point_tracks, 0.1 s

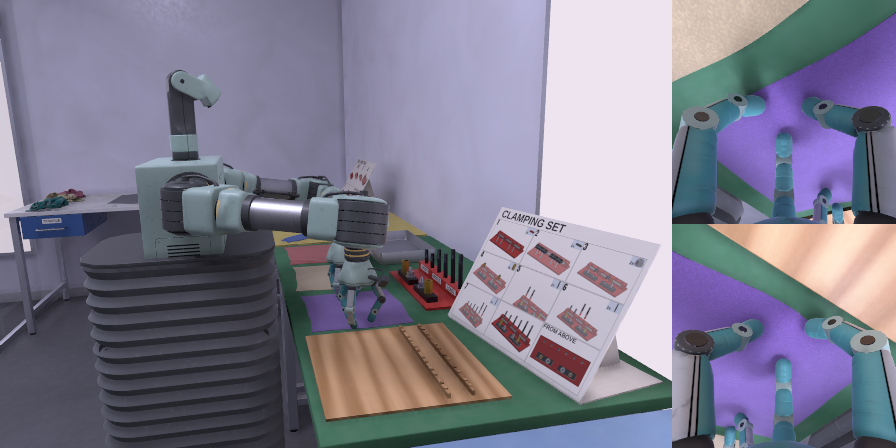R 54 229 1205, 3 98 20, -99 6 -15, 46, tips 0 -31 146, 27 15 146, -27 15 146. L 24 193 1386, 3 98 21, 99 -6 15, 40, tips 0 28 145, 25 -14 145, -24 -13 145. Base. Camera 486, -3 -98 -20
0: (356.2, 269.7, 1.181)
1: (370.4, 315.8, 1.210)
2: (343.9, 318.2, 1.200)
3: (0.000, -0.031, 0.146)
4: (0.027, 0.015, 0.146)
5: (-0.027, 0.015, 0.146)
10: (342.6, 250.4, 1.361)
11: (354.1, 290.9, 1.391)
12: (333.0, 292.7, 1.382)
13: (0.000, 0.028, 0.145)
14: (0.025, -0.014, 0.145)
15: (-0.024, -0.013, 0.145)
base: (0.000, 0.000, 0.000)

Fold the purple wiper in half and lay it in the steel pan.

0: (356.4, 270.8, 1.182)
1: (365.9, 317.3, 1.209)
2: (349.2, 318.8, 1.203)
3: (0.000, -0.019, 0.143)
4: (0.010, 0.006, 0.140)
5: (-0.011, 0.006, 0.140)
10: (342.7, 251.3, 1.361)
11: (348.0, 292.3, 1.388)
12: (339.7, 293.0, 1.384)
13: (0.000, 0.013, 0.140)
14: (0.005, -0.002, 0.136)
15: (-0.005, -0.002, 0.136)
